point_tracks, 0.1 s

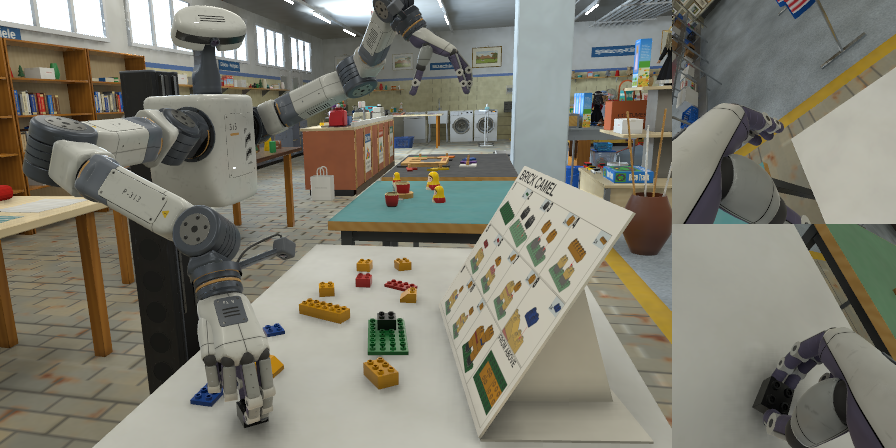R -106 224 677, 3 98 21, 43 18 -89, 26, tips 15 26 124, 23 67 125, 6 67 125, -10 40 64, -22 40 58. L 233 -304 1221, 4 98 22, -97 -2 25, 96, tips 15 12 123, 21 -106 124, 4 -106 125, -13 -107 122, -28 -104 102. Base. Camera 383, -4 -98 -22
0: (243.3, 312.0, 0.651)
1: (244.8, 393.9, 0.697)
2: (255.5, 411.4, 0.656)
3: (0.015, 0.026, 0.124)
4: (0.023, 0.067, 0.125)
5: (0.006, 0.067, 0.125)
6: (-0.010, 0.040, 0.064)
7: (-0.022, 0.040, 0.058)
10: (438.8, 32.2, 1.195)
11: (412.7, 89.3, 1.235)
12: (465.0, 87.1, 1.206)
13: (0.015, 0.012, 0.123)
14: (0.021, -0.106, 0.124)
15: (0.004, -0.106, 0.125)
16: (-0.013, -0.107, 0.122)
17: (-0.028, -0.104, 0.102)
base: (0.000, 0.000, 0.000)

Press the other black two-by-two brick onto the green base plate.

0: (250.1, 300.0, 0.656)
1: (252.4, 384.8, 0.695)
2: (260.8, 395.7, 0.668)
3: (0.019, 0.061, 0.110)
4: (0.021, 0.048, 0.119)
5: (0.005, 0.051, 0.118)
6: (-0.010, 0.040, 0.061)
7: (-0.020, 0.040, 0.056)
10: (438.8, 32.1, 1.195)
11: (412.7, 89.2, 1.235)
12: (465.0, 87.0, 1.206)
